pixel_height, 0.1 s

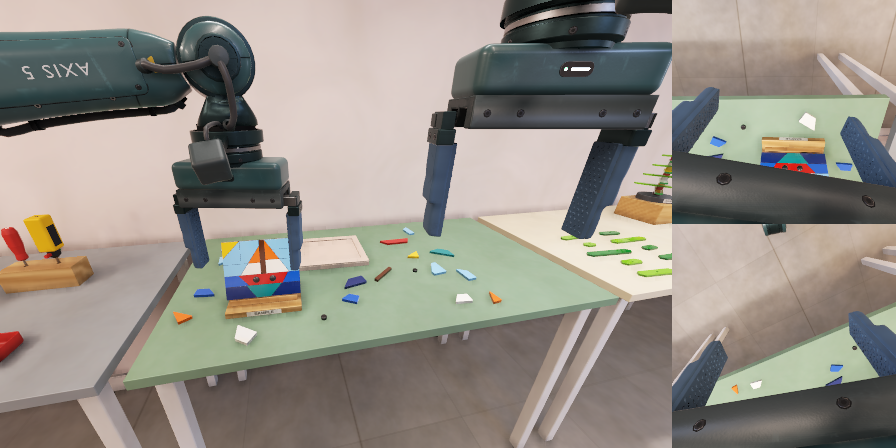R 143 81 200, 0 100 0, -100 0 4, 110. L -111 164 280, 0 100 0, -100 0 4, 110. Base. Head 2 23. Camera 495, 0 39 92, 100 0 0

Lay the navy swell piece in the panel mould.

R505219413500500500500 L248256330500500500500 B521494506
